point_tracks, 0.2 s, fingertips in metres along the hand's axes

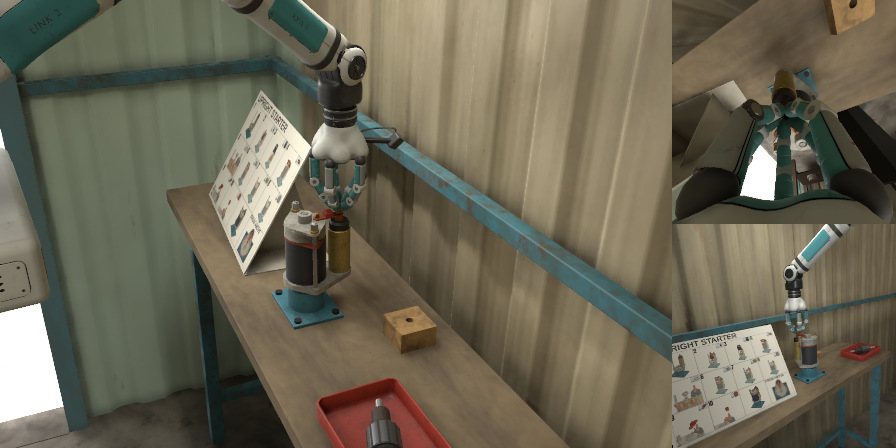R 6 -43 1286, 0 89 45, -84 24 -49, 9, tips 0 -12 147, 13 -4 147, 8 11 147, -7 10 147, -13 -4 147. Camera 757, 0 -89 -45
0: (338.9, 137.1, 1.232)
1: (345.1, 197.5, 1.293)
2: (331.6, 201.1, 1.279)
3 thumb: (0.000, -0.012, 0.147)
4 index: (0.013, -0.004, 0.147)
5 middle: (0.008, 0.011, 0.147)
6 ring: (-0.007, 0.010, 0.147)
7 little: (-0.013, -0.004, 0.147)

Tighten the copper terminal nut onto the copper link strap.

0: (338.8, 137.1, 1.232)
1: (342.9, 198.0, 1.291)
2: (333.8, 200.5, 1.281)
3 thumb: (0.000, -0.007, 0.147)
4 index: (0.007, -0.003, 0.147)
5 middle: (0.005, 0.007, 0.147)
6 ring: (-0.004, 0.005, 0.147)
7 little: (-0.007, -0.002, 0.147)
